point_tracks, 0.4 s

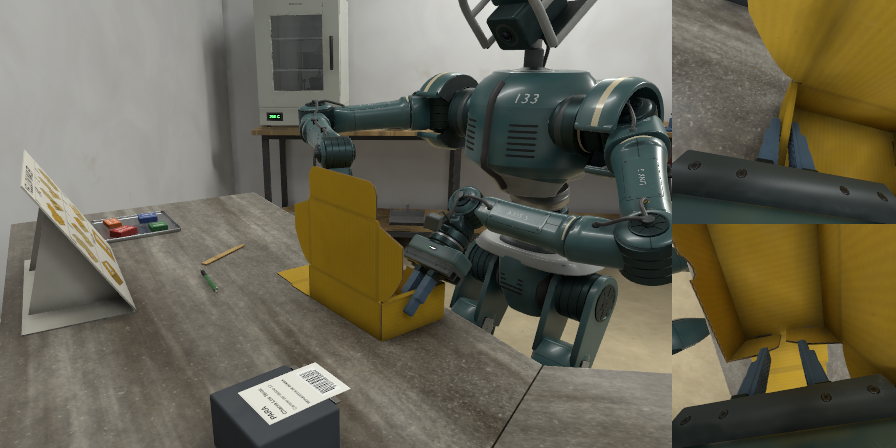R 6 62 1121, 3 96 29, -80 20 -57, 37. L 121 140 950, -56 81 -16, -59 -26 76, 12. Base. Camera 466, -1 -96 -30
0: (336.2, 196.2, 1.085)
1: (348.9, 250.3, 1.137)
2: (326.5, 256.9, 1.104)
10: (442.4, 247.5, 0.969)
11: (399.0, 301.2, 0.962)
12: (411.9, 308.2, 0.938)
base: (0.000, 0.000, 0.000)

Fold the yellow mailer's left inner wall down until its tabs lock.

0: (336.2, 201.4, 1.089)
1: (349.4, 254.6, 1.143)
2: (326.3, 261.7, 1.109)
10: (441.7, 246.5, 0.967)
11: (401.3, 302.5, 0.957)
12: (412.3, 308.0, 0.937)
